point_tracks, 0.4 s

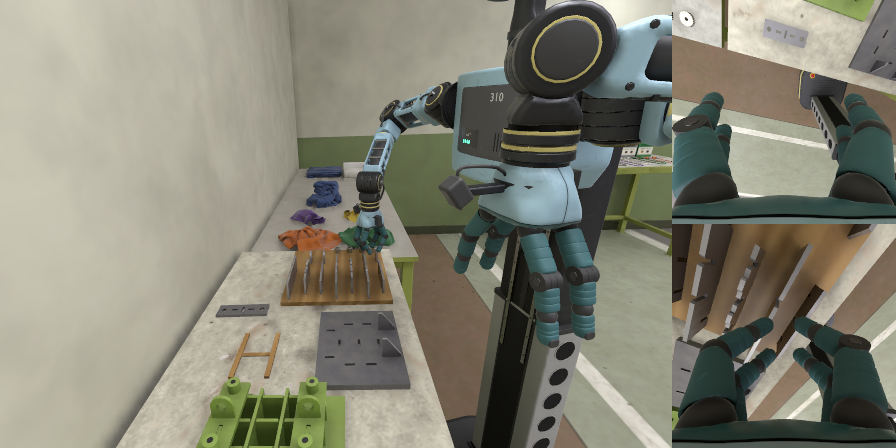R 115 78 1099, 6 93 36, 87 -22 45, 19, tips 19 -18 131, 19 18 131, -19 18 131, -19 -17 131. L 185 68 351, 3 94 35, -23 -33 92, 112, tips 19 66 131, 19 -66 131, -19 -66 131, -19 66 131. Base. Camera 583, -3 -94 -35
0: (369.1, 212.3, 1.056)
1: (365.0, 248.2, 1.090)
2: (374.7, 245.2, 1.107)
3: (0.019, -0.018, 0.131)
4: (0.019, 0.018, 0.131)
5: (-0.019, 0.018, 0.131)
6: (-0.019, -0.017, 0.131)
10: (531.0, 175.0, 0.309)
11: (473.3, 260.4, 0.411)
12: (565.2, 326.2, 0.290)
13: (0.019, 0.066, 0.131)
14: (0.019, -0.066, 0.131)
15: (-0.019, -0.066, 0.131)
16: (-0.019, 0.066, 0.131)
base: (0.000, 0.000, 0.000)

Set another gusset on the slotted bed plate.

0: (363.8, 207.2, 1.151)
1: (358.8, 239.7, 1.190)
2: (369.4, 238.7, 1.195)
3: (0.019, -0.017, 0.131)
4: (0.019, 0.018, 0.130)
5: (-0.019, 0.017, 0.131)
6: (-0.019, -0.016, 0.131)
10: (531.1, 174.9, 0.309)
11: (473.4, 260.4, 0.411)
12: (565.2, 326.0, 0.290)
